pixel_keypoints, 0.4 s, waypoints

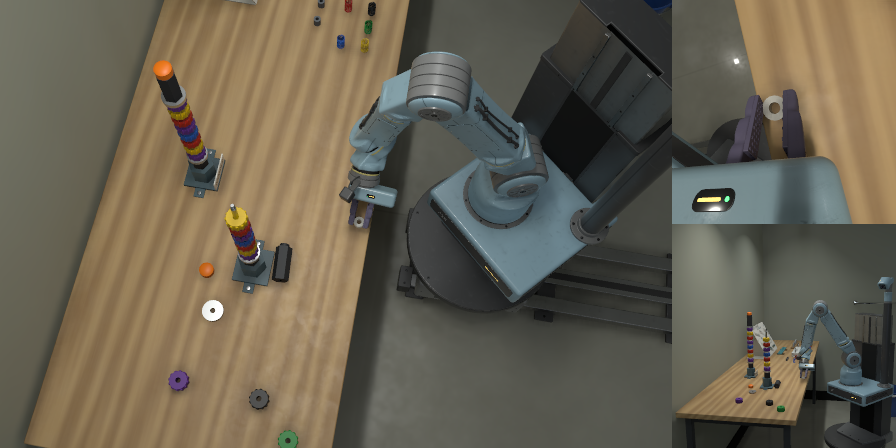R 41 -10 1562, -19 90 38, -97 -24 9, 21. Base. Camera 2211, 1 -34 -94

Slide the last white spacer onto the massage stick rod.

R507398398490480403477468404 B500500500
